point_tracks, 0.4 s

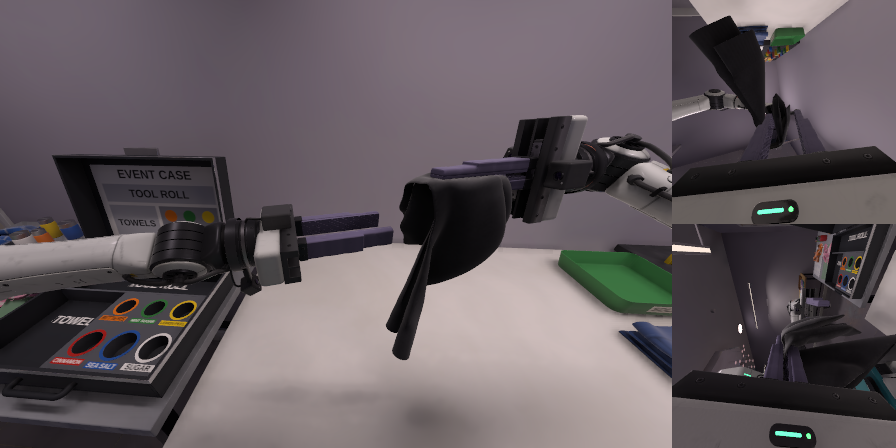R 131 -54 271, -97 12 -19, 4 93 35, 4. L 60 5 332, 98 -11 19, -22 -47 86, 40. Base. Head 12 30. Camera 1393, 0 -87 -50
0: (524.1, 171.2, 0.294)
1: (444.6, 168.5, 0.267)
2: (442.1, 188.4, 0.275)
10: (293.9, 236.5, 0.309)
11: (368.6, 217.4, 0.358)
12: (383.9, 236.9, 0.307)
base: (0.000, 0.000, 0.000)
head: (0.209, 0.523)

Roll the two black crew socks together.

0: (534.5, 158.9, 0.278)
1: (451.3, 155.8, 0.251)
2: (448.6, 173.8, 0.259)
